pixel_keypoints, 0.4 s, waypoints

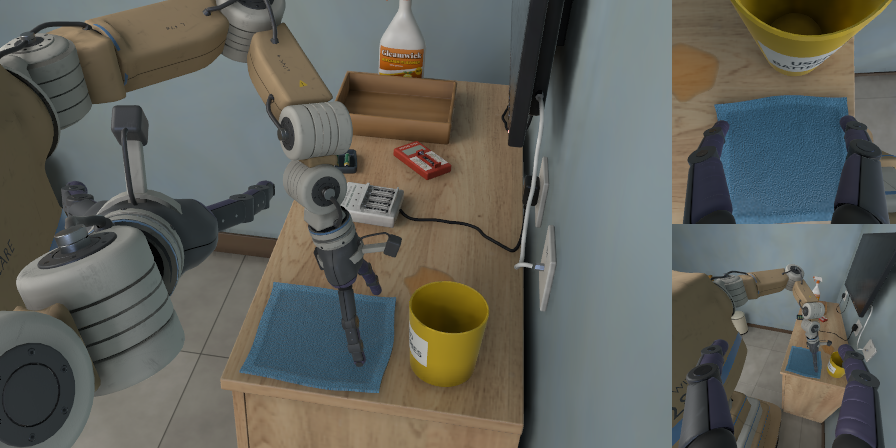R -131 -24 625, -6 -29 96, 100 -1 6, 126, tips 0 -74 146, 0 74 147. L 45 138 1143, 31 81 50, -20 57 -80, 126, tips 0 75 146, 0 -74 147. Camera 1633, 1 -81 -59

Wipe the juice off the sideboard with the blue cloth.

R308522500241453500427452500 L504549505521699506537597505t500500500
